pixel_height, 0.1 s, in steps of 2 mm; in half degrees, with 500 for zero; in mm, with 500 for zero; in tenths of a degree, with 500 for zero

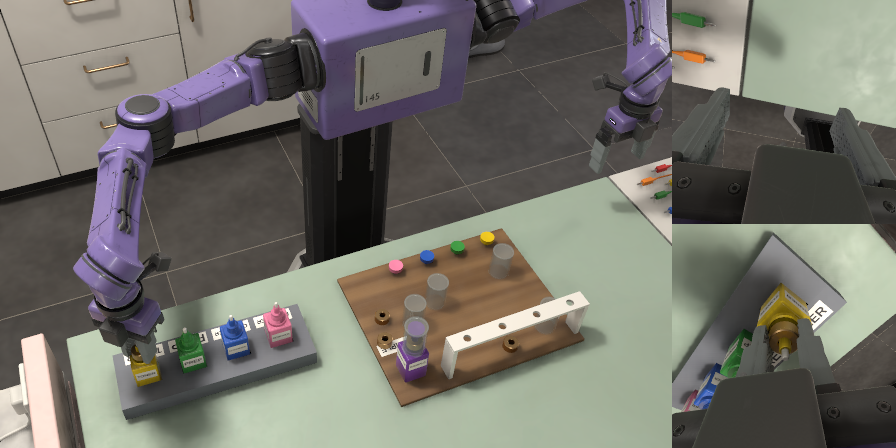R -314 1004 668, 0 100 2, -93 0 36, 26. L 562 990 1111, 0 100 0, -91 0 -41, 94. Base. Camera 1971, 0 73 68, 100 0 0

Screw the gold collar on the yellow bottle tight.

R138349483500575500474 L617157491500500500500 B500500500
